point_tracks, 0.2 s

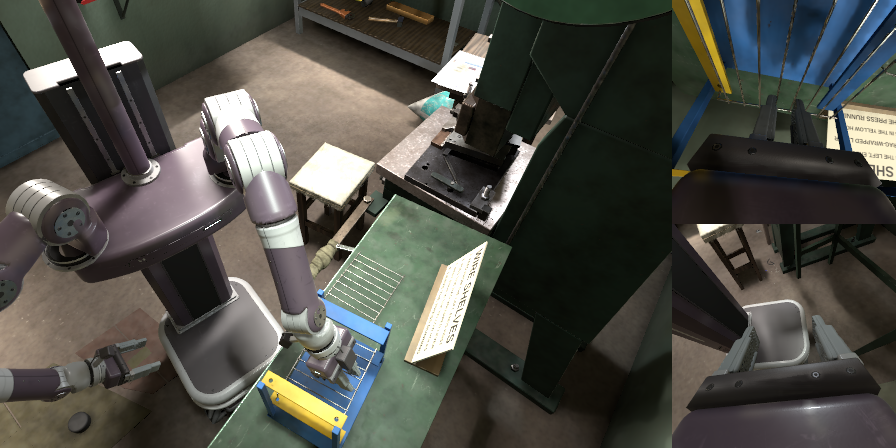R -515 358 1146, 62 -6 78, 64 60 -47, 75. L 27 318 865, 38 71 59, 47 -70 55, 24. Base. Camera 1786, 1 -62 -79
0: (100.4, 368.2, 1.052)
1: (139.5, 341.1, 1.168)
2: (154.6, 367.2, 1.123)
10: (325.7, 345.3, 0.794)
11: (352.9, 367.4, 0.877)
12: (343.4, 386.3, 0.853)
base: (0.000, 0.000, 0.000)

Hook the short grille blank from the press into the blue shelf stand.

0: (100.4, 368.3, 1.051)
1: (139.4, 341.2, 1.168)
2: (154.5, 367.3, 1.123)
10: (326.2, 345.7, 0.794)
11: (351.0, 373.0, 0.870)
12: (346.7, 381.7, 0.859)
